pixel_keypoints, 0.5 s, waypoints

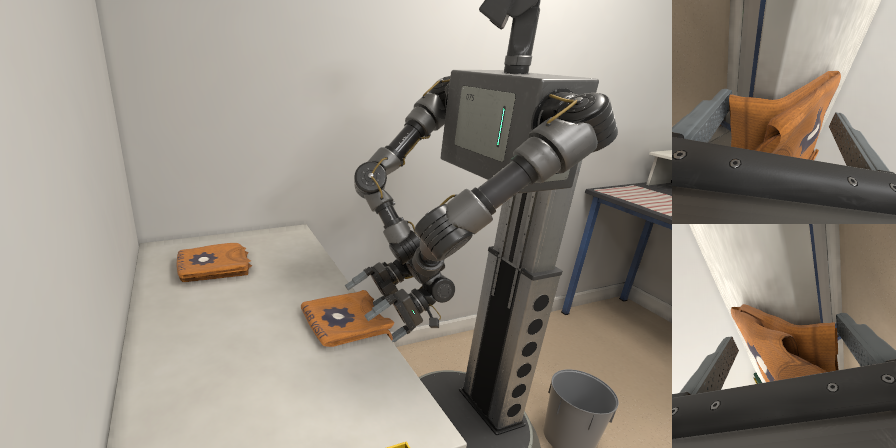R 68 232 1304, -83 55 -8, 45 74 49, 108. L 119 294 1175, -83 56 -8, -45 -74 -50, 107. Base. Camera 730, 2 -92 -39

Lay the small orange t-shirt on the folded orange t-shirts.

R554572498514586501530623497 L577616498534632500551672496 B499500500
